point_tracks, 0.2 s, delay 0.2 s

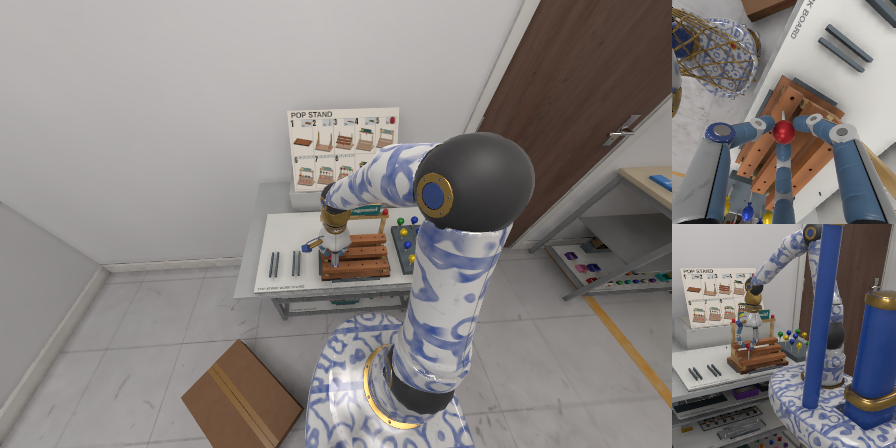R -7 101 708, -4 64 77, -7 -77 64, 26, tips 0 -21 146, 17 11 146, -19 10 146. Base. Camera 738, 0 -64 -77
0: (333.9, 232.0, 0.616)
1: (333.1, 261.4, 0.694)
2: (332.2, 249.0, 0.723)
3: (0.000, -0.021, 0.146)
4: (0.017, 0.011, 0.146)
5: (-0.019, 0.010, 0.146)
base: (0.000, 0.000, 0.000)

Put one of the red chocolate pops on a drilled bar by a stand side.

0: (333.9, 232.0, 0.616)
1: (333.2, 262.3, 0.692)
2: (332.2, 248.3, 0.725)
3: (0.000, -0.025, 0.145)
4: (0.022, 0.012, 0.145)
5: (-0.022, 0.012, 0.145)
